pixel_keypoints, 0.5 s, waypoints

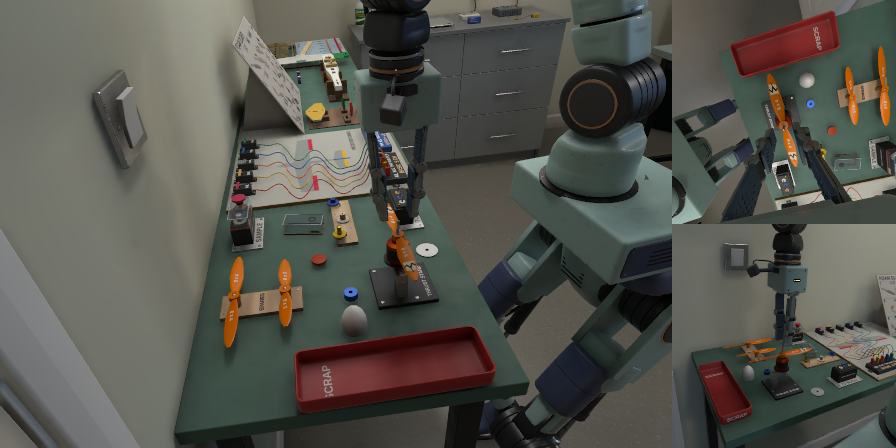R 87 -30 614, 9 82 57, -99 13 -4, 31. Camera 494, -8 -82 -57

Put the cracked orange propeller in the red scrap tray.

R560392542577499537543506537
